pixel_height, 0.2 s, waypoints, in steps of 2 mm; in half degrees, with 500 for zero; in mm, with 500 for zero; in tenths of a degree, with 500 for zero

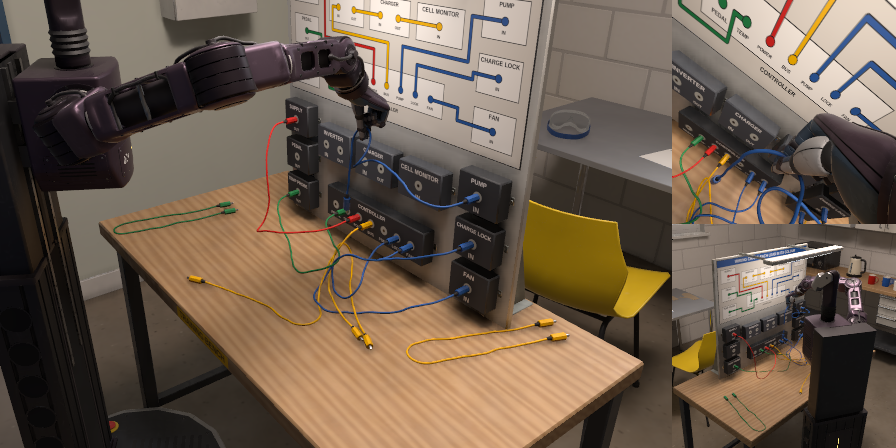R 56 417 1229, -7 99 9, 80 0 61, 0, tips 12 38 105, 14 46 106, 5 37 57, -8 35 50, -18 34 45. Base. Camera 1568, 0 45 89, 100 0 0

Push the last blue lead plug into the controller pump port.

R363133575t501510497i501490497m500500499r499500500l501500501 B500500500
